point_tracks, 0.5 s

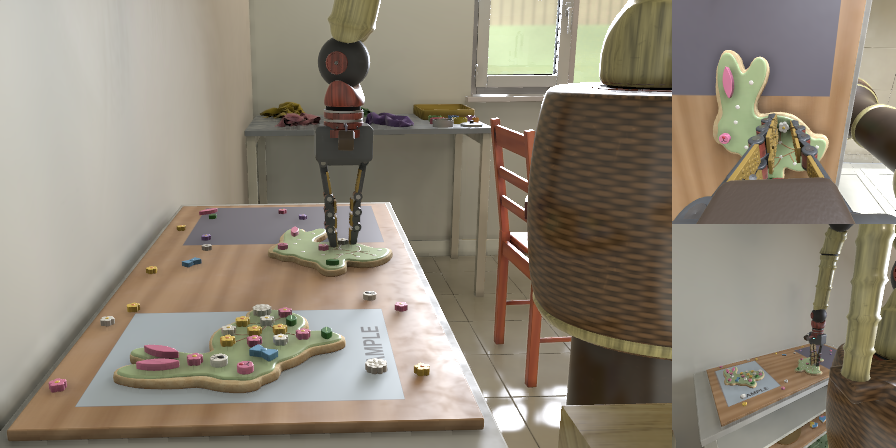R 11 14 1167, 0 97 25, 100 -2 8, 21. Base. Camera 353, -1 -97 -25
0: (342.2, 160.1, 1.136)
1: (329.7, 231.3, 1.165)
2: (353.8, 230.9, 1.169)
base: (0.000, 0.000, 0.000)

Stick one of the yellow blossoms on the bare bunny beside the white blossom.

0: (326.2, 147.3, 1.121)
1: (312.1, 219.8, 1.150)
2: (340.2, 219.3, 1.154)
